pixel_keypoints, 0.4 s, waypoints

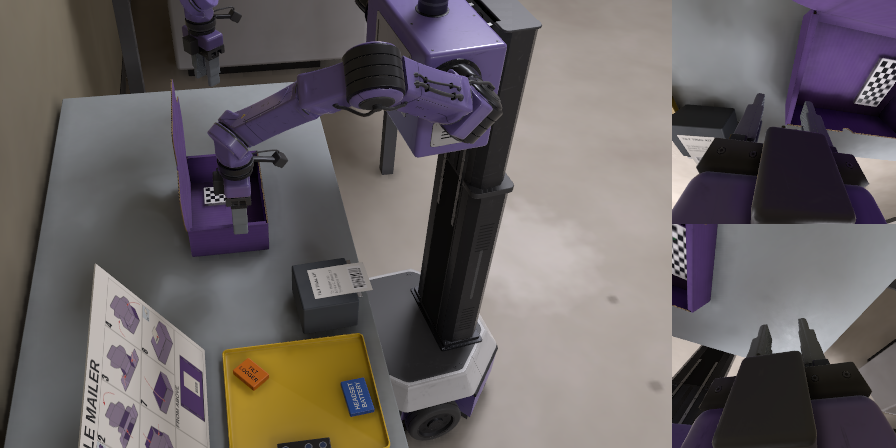R -309 -355 1779, -2 73 68, -72 -49 50, 40. L -197 -13 1517, -3 73 68, -14 -68 72, 53. Base. Camera 1147, 2 -73 -68

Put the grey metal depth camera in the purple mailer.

R366210500379285500363271500 L417500432419550435421587436 B500500500
